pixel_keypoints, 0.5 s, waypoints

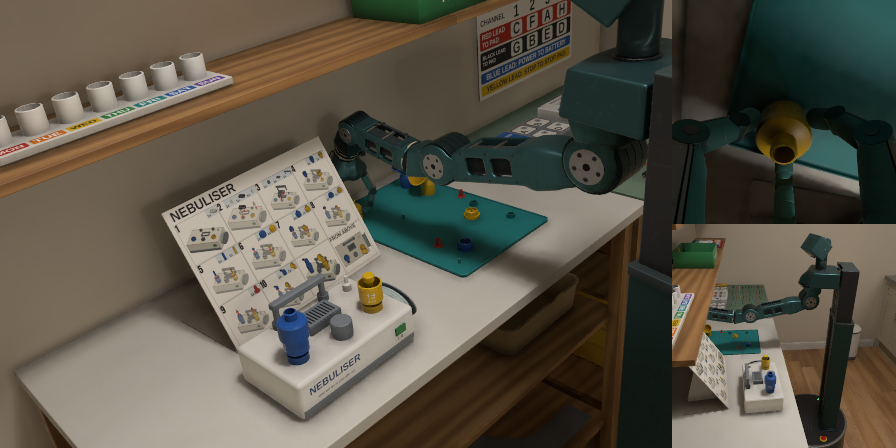R 38 -37 1769, 13 88 47, 53 34 -78, 48, tips 0 -32 153, 28 16 153, -28 16 153. Base. Camera 827, -13 -88 -47

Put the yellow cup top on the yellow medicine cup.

R508398493508459489520469497t500510496i486492495m513492495 B500500500
